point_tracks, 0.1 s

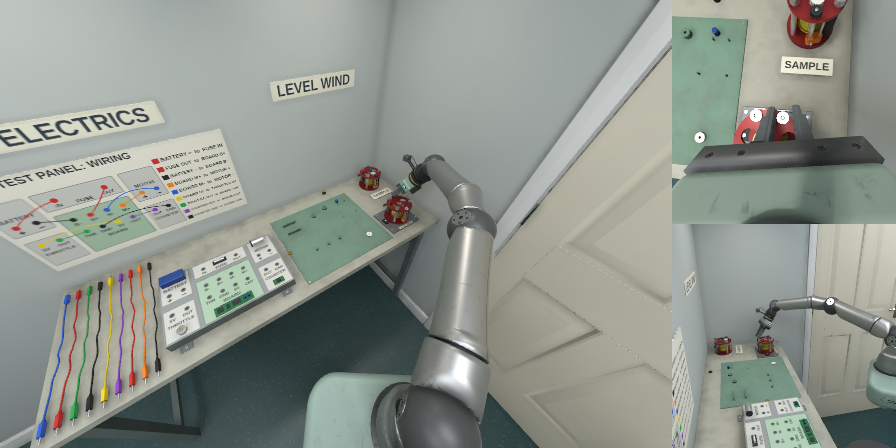R 271 -142 1001, -36 31 88, 74 -48 47, 23. Head 2 45. Camera 720, 0 -70 -71
0: (413.7, 178.4, 0.896)
1: (392.7, 193.3, 0.991)
2: (398.6, 189.3, 1.011)
head: (0.039, 0.792)

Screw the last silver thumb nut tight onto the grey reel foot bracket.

0: (414.8, 178.2, 0.900)
1: (393.2, 193.9, 0.991)
2: (398.3, 189.4, 1.014)
